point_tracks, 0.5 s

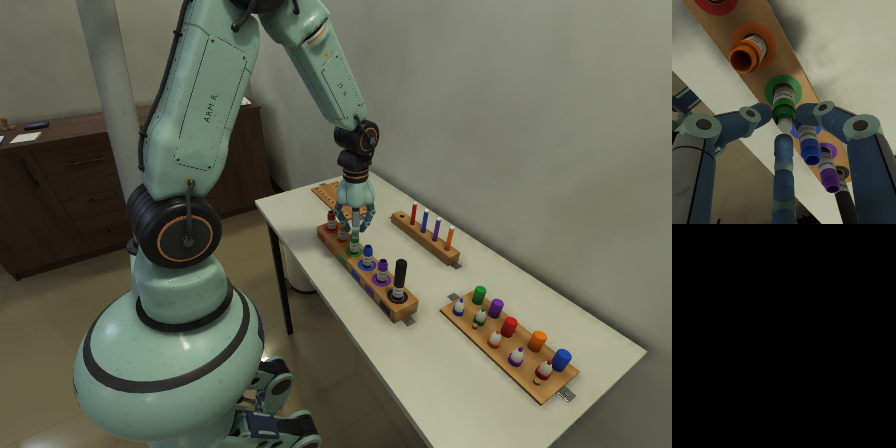R 49 15 835, 2 82 58, 86 28 -43, 24, tips 0 -20 147, 17 10 146, -18 10 146. Base. Camera 609, -2 -82 -58
0: (354.5, 187.9, 0.766)
1: (346.2, 226.2, 0.844)
2: (361.4, 231.1, 0.825)
3: (0.000, -0.020, 0.147)
4: (0.017, 0.010, 0.146)
5: (-0.018, 0.010, 0.146)
base: (0.000, 0.000, 0.000)

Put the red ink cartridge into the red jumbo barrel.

0: (371.1, 172.2, 0.776)
1: (361.9, 211.6, 0.854)
2: (376.3, 215.8, 0.836)
3: (0.000, -0.019, 0.147)
5: (-0.016, 0.010, 0.146)
